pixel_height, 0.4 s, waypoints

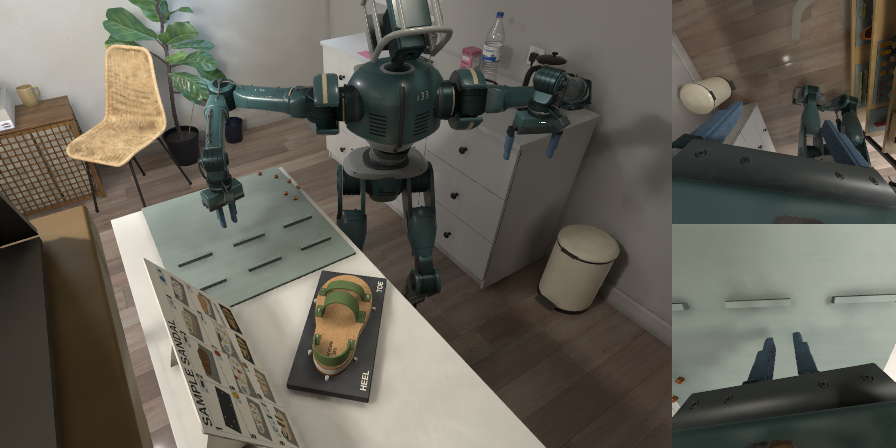R -337 804 1006, 0 100 -1, -75 0 -66, 26. L 523 624 1058, 0 100 0, -100 0 -5, 110. Base. Camera 876, -1 63 77, 100 2 0

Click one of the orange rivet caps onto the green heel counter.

R224222053500502500500 L527153252 B500500500
